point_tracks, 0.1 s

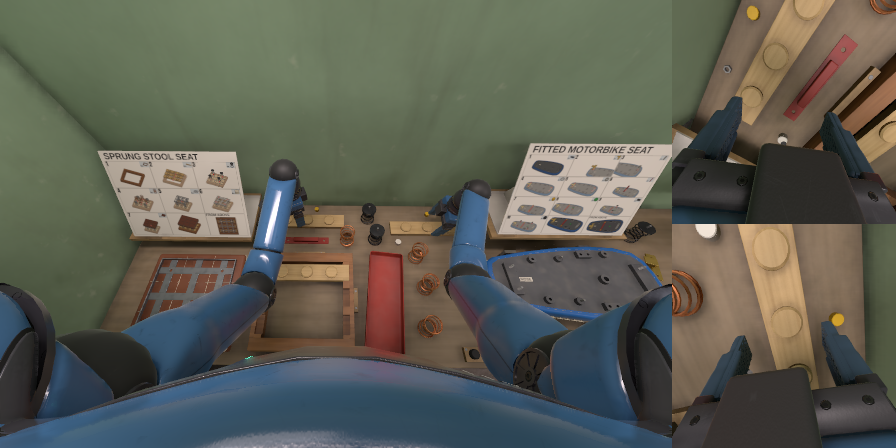R 373 -4 936, -20 41 89, 4 -90 43, 78. L -139 -42 873, 1 43 90, 37 84 -40, 87. Base. Head 0 58. Camera 859, 0 -53 -85
0: (453.6, 207.0, 0.829)
1: (435.3, 233.9, 0.915)
2: (431.9, 210.3, 0.957)
10: (289.8, 192.6, 0.764)
11: (300.4, 223.9, 0.851)
12: (291.1, 199.0, 0.894)
base: (0.000, 0.000, 0.000)
head: (0.001, 1.012)

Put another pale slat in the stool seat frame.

0: (453.5, 207.0, 0.829)
1: (435.3, 233.9, 0.915)
2: (431.9, 210.3, 0.957)
10: (296.5, 192.4, 0.794)
11: (303.7, 221.9, 0.882)
12: (299.1, 198.8, 0.923)
